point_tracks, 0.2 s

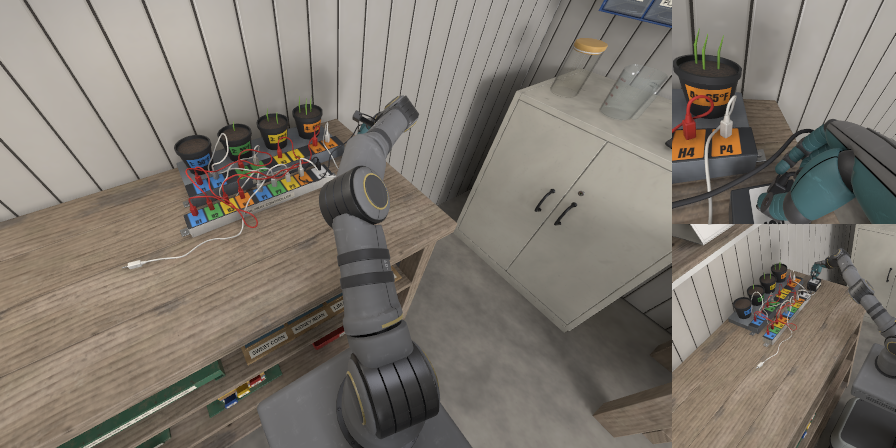R 58 -231 861, -49 51 71, 16 -74 65, 13, tips 13 21 104, 13 58 105, 5 37 63. Base. Head -30 49. Camera 570, 0 -66 -75
0: (379.9, 110.5, 0.776)
1: (354.5, 146.2, 0.851)
2: (355.9, 139.6, 0.872)
3: (0.013, 0.021, 0.104)
4: (0.013, 0.058, 0.105)
5: (0.005, 0.037, 0.063)
base: (0.000, 0.000, 0.000)
head: (-0.532, 0.849)

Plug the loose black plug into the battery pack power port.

0: (380.1, 111.1, 0.778)
1: (354.9, 146.3, 0.853)
2: (356.0, 140.6, 0.872)
3: (0.013, 0.025, 0.104)
4: (0.013, 0.054, 0.105)
